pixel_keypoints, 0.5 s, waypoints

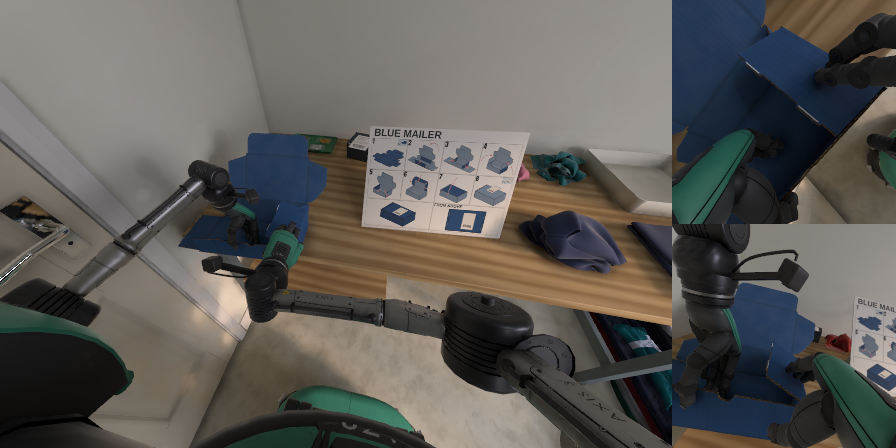R -157 62 587, -29 19 94, 36 -89 29, 73, tips 11 19 126, 20 107 124, 2 107 124, -12 107 122, -21 38 54. L -267 57 634, -20 94 29, -31 22 -93, 65, tips 15 -25 119, 21 -106 124, 3 -104 127, -12 -107 121, -28 -103 103. Base. Head 12 42. Camera 1329, -2 -67 -74

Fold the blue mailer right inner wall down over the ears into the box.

R443527507434554509446516501t503511499i504494502m506493505r500499500l500500500 L410469506393537497416523510t499498500i500500500m500490498r500500500l500498500 B500500500
